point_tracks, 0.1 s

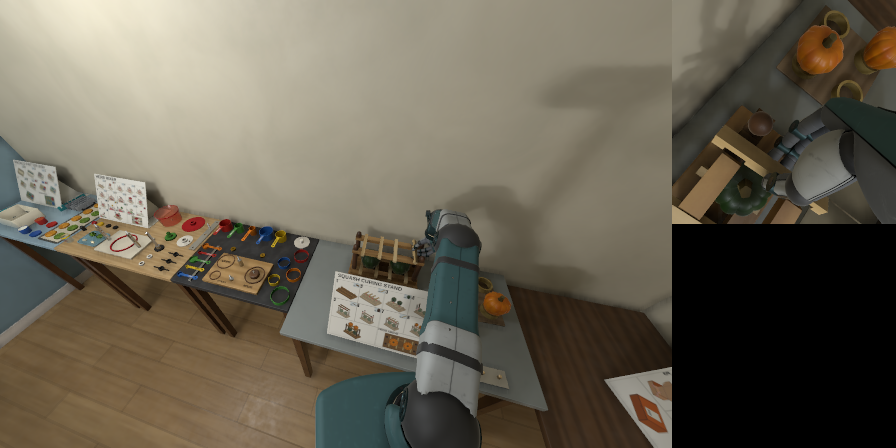R 378 125 1051, -56 43 71, 78 58 26, 12, tips 15 33 124, 24 59 126, 6 60 125. Base. Camera 1033, 0 -73 -68
0: (438.2, 240.0, 0.966)
1: (413.2, 247.9, 1.047)
2: (417.9, 251.6, 1.055)
3: (0.015, 0.033, 0.124)
4: (0.024, 0.059, 0.126)
5: (0.006, 0.060, 0.125)
base: (0.000, 0.000, 0.000)

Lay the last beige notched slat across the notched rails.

0: (438.1, 240.5, 0.964)
1: (414.0, 249.1, 1.046)
2: (417.0, 251.4, 1.051)
3: (0.016, 0.042, 0.122)
4: (0.023, 0.054, 0.124)
5: (0.006, 0.056, 0.123)
